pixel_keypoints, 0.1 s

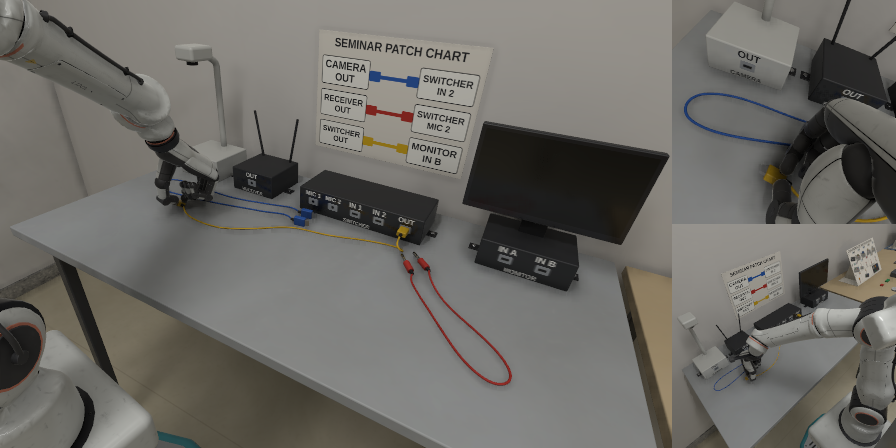R -383 -49 923, -34 82 47, 60 -19 77, 0, tips 25 51 156, 26 80 156, 9 62 105, -14 57 94, -30 56 85. Base. Camera 467, 6 -86 -51

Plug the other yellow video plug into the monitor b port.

R347408492339474498346471498t499501500i500500501m499500499l500500500
